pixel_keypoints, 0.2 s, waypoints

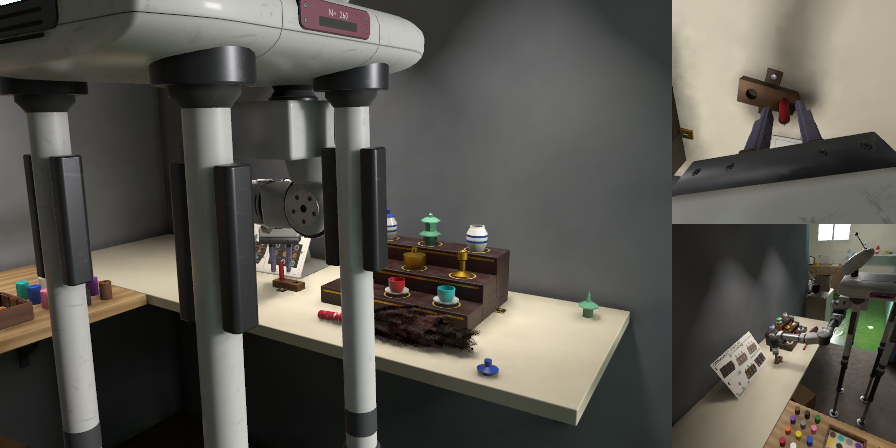R -155 123 1584, 1 98 20, -100 0 9, 32. Base. Camera 485, -2 -98 -20

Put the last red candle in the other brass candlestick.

R443501500448563501441563499 B500500500
